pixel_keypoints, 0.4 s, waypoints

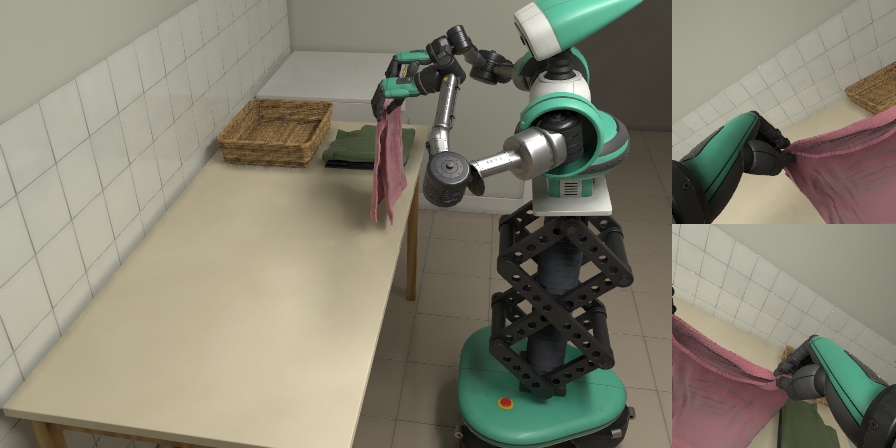R 165 -388 1958, -39 81 43, -89 -45 3, 0, tips 13 42 124, 22 52 126, 2 52 127, -13 47 121, -28 49 109. L 120 -291 1795, -34 67 66, 92 39 9, 0, tips 19 -38 125, 22 -55 127, 2 -49 126, -13 -47 122, -28 -49 109. Base. Camera 1046, -4 -86 -52

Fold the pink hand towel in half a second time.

R575239500559299500553294500t508540476i496473486m503485492r500500500l500500500 L563277500t502456475i496530485m504513492l500500500 B408498500
